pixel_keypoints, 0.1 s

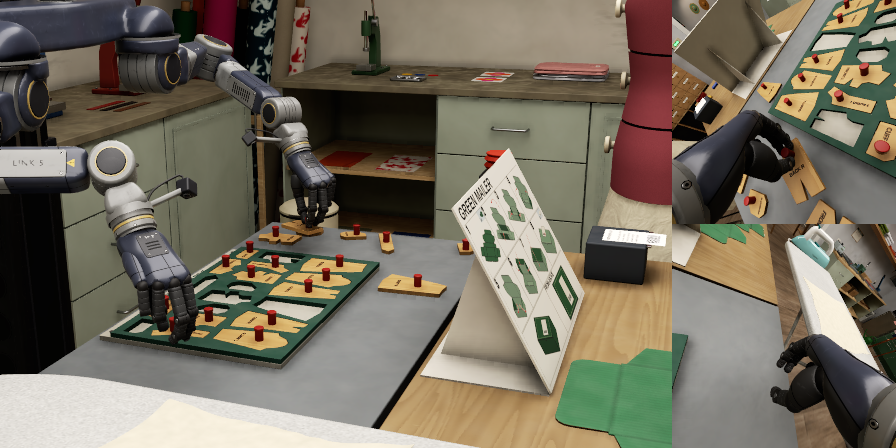R -228 144 1267, 1 96 29, 63 22 -74, 30, tips 15 24 124, 24 69 125, 6 69 125, -10 40 66, -22 39 60. L -56 -10 1903, 1 96 29, -62 -22 75, 8, tips 15 -34 124, 23 -57 126, 6 -56 126, -9 -40 63, -21 -39 57. Base. Camera 612, -1 -96 -29

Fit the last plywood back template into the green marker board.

R330530500326644501346662499t500500500i500500500m500500500r500500500l500500500 L467409496467490496470495497t500497499i500501500m500501500r500500500l500500500
